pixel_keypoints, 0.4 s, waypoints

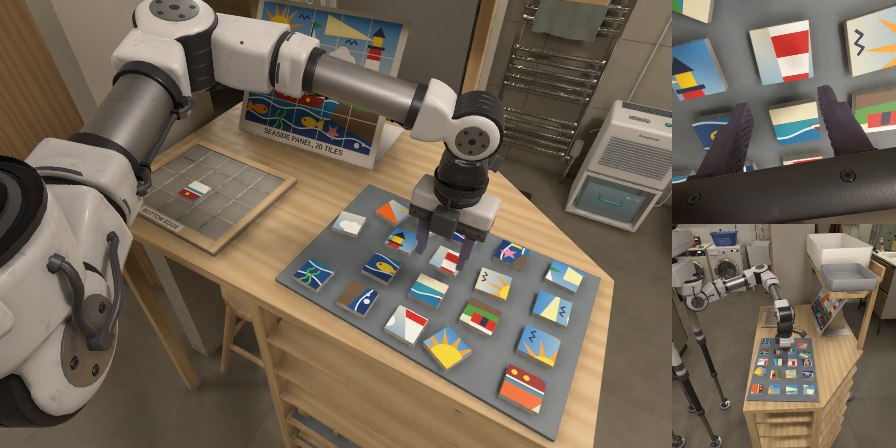R 164 46 642, 0 72 69, 85 36 -38, 54. Base. Camera 539, -1 -72 -69

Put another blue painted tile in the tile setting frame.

R750515416690586429744618426
